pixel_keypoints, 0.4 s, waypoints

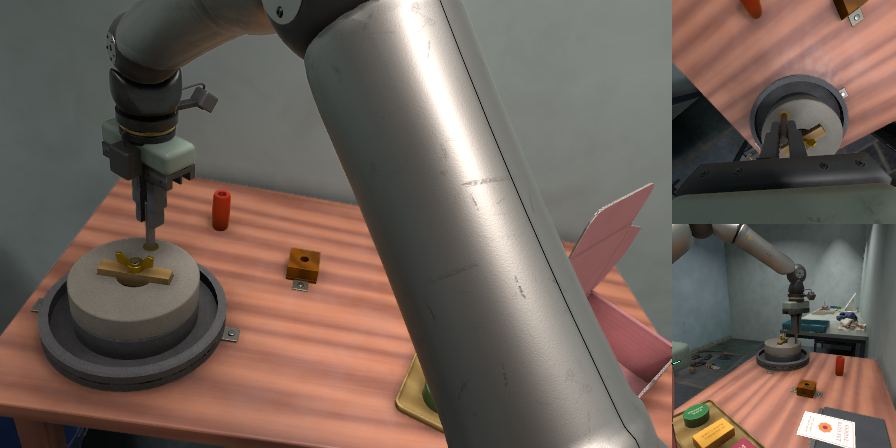R -246 -13 688, -18 80 57, 83 43 -34, 11. Camera 1363, 18 -81 -56

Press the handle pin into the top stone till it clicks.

R312359498309477495320487500
